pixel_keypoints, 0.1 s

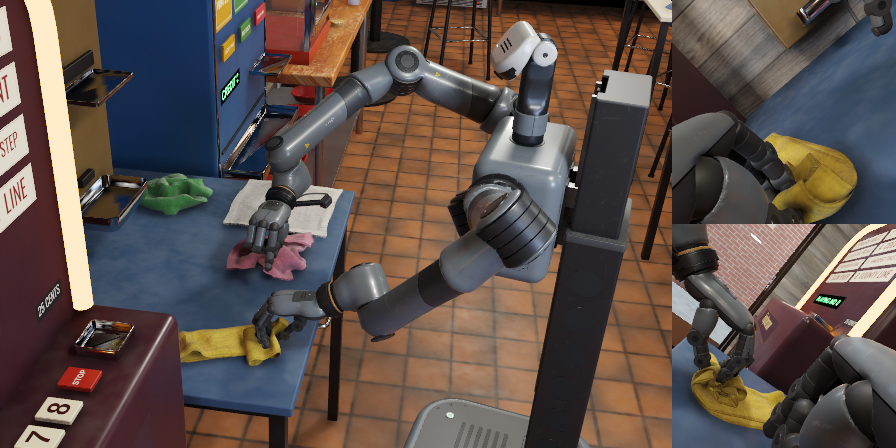R -142 81 1636, -20 98 -4, -24 -8 -97, 0, tips 24 43 81, 23 47 124, 6 44 75, -13 40 67. L -117 209 1522, -41 79 46, 90 42 9, 6, tips 17 -37 122, 25 -58 124, 6 -60 124, -13 -54 121. Base. Camera 1705, 3 -88 -48

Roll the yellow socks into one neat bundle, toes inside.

R441471500t500500499i500499500m500500500r500500500 L453586498436663498426656498t501493498i499505498m500504499r500500500 B500500500
